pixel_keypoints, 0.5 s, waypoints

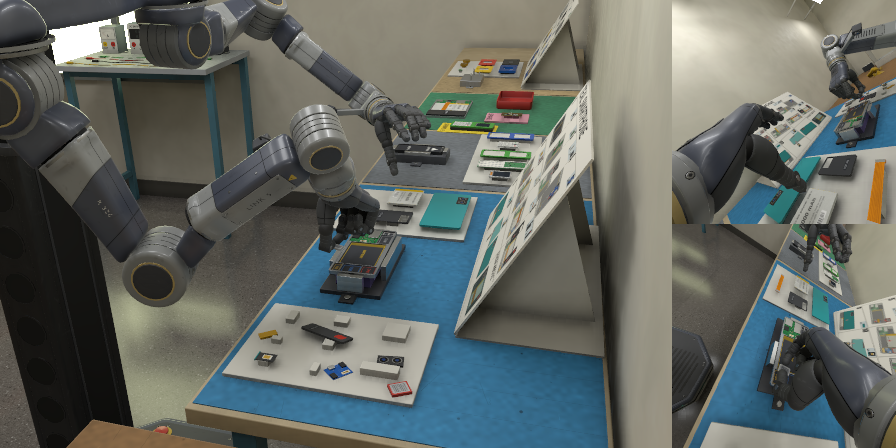R 0 39 1068, -9 91 41, 46 -33 83, 2, tips 18 34 106, 19 57 108, 6 45 64, -10 41 58, -21 39 53. L 123 -133 1308, 24 88 -42, -16 46 87, 96, tips 15 12 123, 21 -106 124, 4 -106 125, -13 -107 122, -28 -104 102. Base. Camera 528, -4 -91 -40

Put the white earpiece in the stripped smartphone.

R558400578540504574542498571t500504498i501496498m500500500r500500500l500500501 L547317500 B500500500
